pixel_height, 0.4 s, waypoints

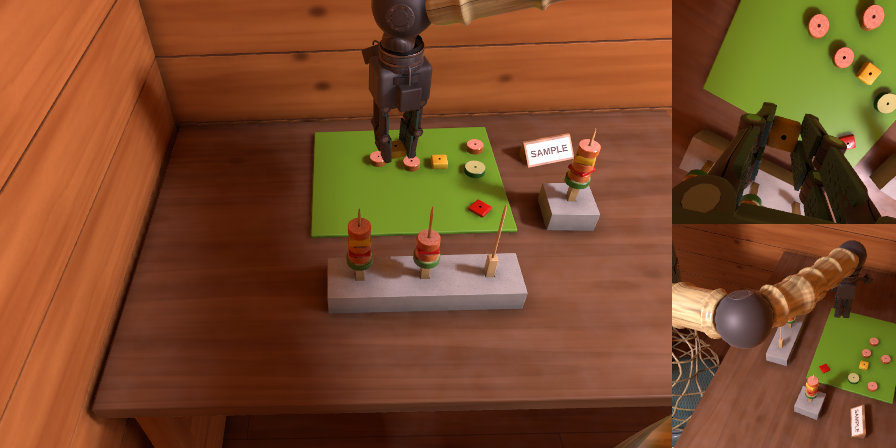R 76 563 723, -1 100 1, 97 1 25, 28. Base. Camera 725, -3 72 69, 100 4 0

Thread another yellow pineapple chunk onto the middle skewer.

R415158199499520500494 B500500500
